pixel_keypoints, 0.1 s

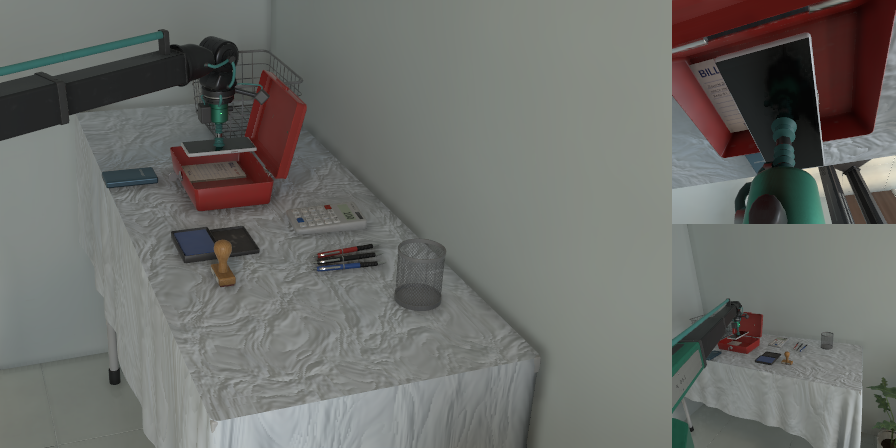R -247 -168 2017, -4 90 43, 35 41 -84, 0. Camera 815, 4 -90 -43

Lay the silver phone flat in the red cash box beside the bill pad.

R384304500384383500386388500
